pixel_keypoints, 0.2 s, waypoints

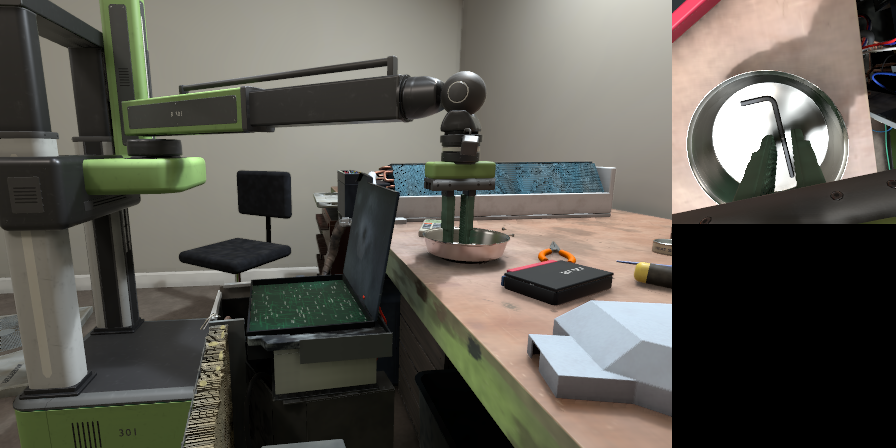R 216 33 717, 1 98 18, -99 3 -10, 19. Camera 873, -1 -98 -18

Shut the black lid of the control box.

R621423499
